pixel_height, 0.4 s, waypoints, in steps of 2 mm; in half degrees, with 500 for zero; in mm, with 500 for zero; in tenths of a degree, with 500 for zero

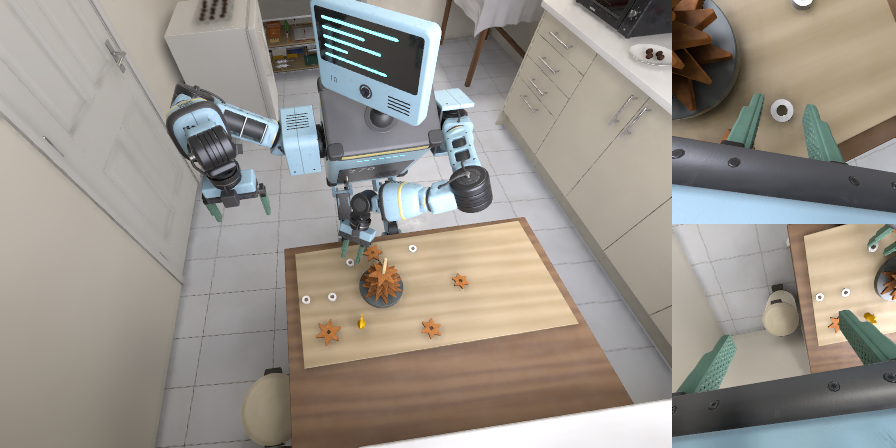R -259 617 475, 0 100 0, 99 0 15, 110. L 5 957 531, -23 86 -46, -89 0 46, 42. Base. Camera 1769, -4 82 57, 100 5 0

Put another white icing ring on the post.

R242212576 L349260393500500500500
